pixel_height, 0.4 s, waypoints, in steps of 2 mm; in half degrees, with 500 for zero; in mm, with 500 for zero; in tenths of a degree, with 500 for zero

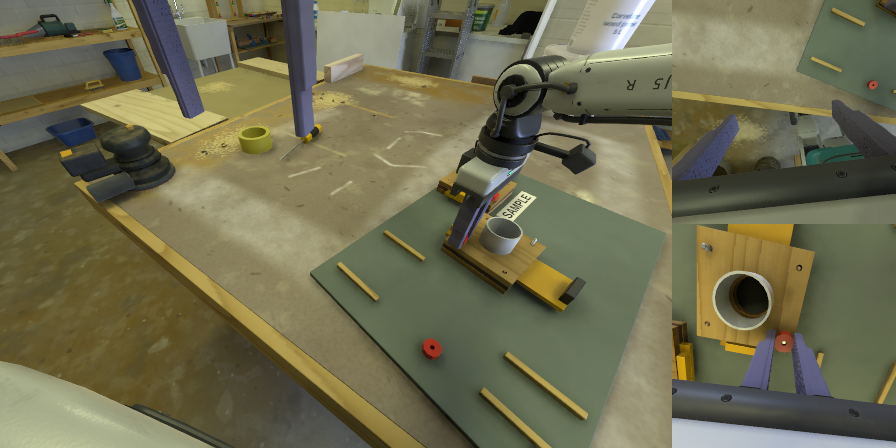R 233 360 344, 0 100 1, -75 0 -66, 23. L -98 109 286, 0 100 0, 94 0 -33, 128. Base. Camera 1299, 0 69 72, 100 0 0

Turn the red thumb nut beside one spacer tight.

R461232474499501500520 L244111595500500500500 B500500500
